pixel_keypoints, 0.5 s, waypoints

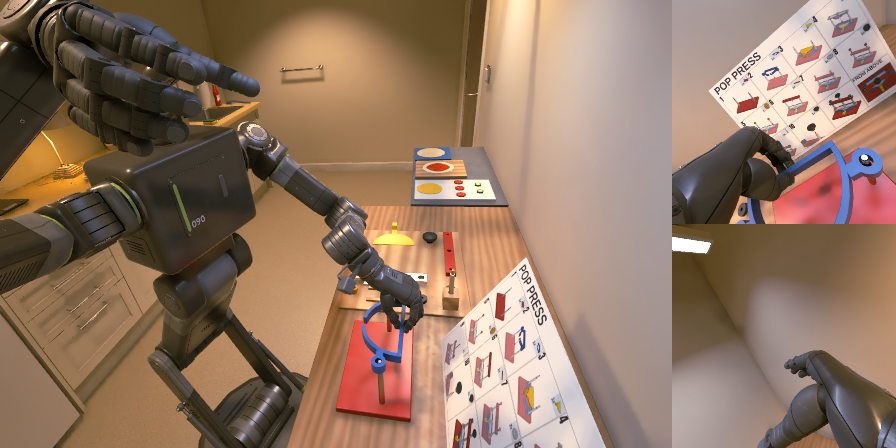R -80 -98 245, 95 32 6, -6 34 -94, 96, tips 15 -12 123, 21 106 124, 4 106 125, -13 107 122, -28 104 102. L 140 212 746, 12 87 47, -97 1 24, 1, tips 15 -39 124, 24 -55 125, 6 -56 125, -10 -43 55, -22 -42 51. Base. Camera 716, -10 -86 -50

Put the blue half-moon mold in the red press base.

R215201499409293499345285499 L562584504561651503568652505t507455471i494528484m497524484r500500500l500500500 B500500500
